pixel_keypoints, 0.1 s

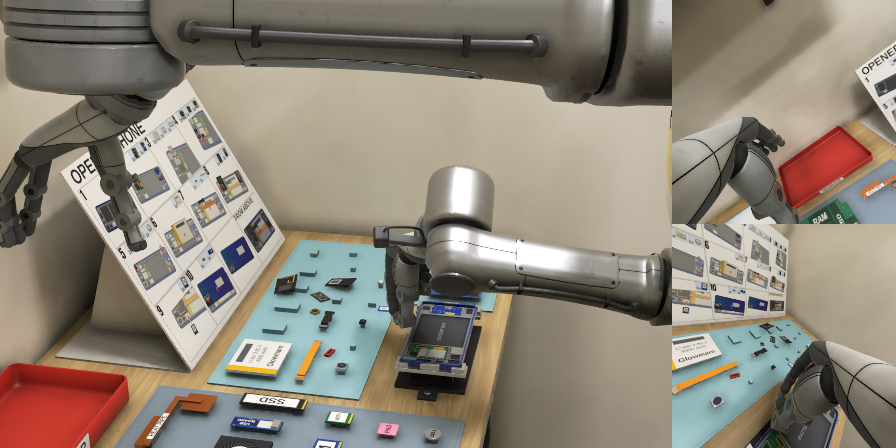R 80 120 1431, -11 91 40, -19 -42 89, 0, tips 18 40 123, 19 63 124, 7 47 76, -11 44 68. L -248 7 1078, 2 92 39, 97 7 -22, 104, tips 9 10 133, 25 -112 135, 6 -113 135, -11 -113 131. Base. Camera 736, -2 -92 -39

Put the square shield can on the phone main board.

R585534475571666479572653479t500502499i500498499m500500501r500499501 L230332500 B500500500
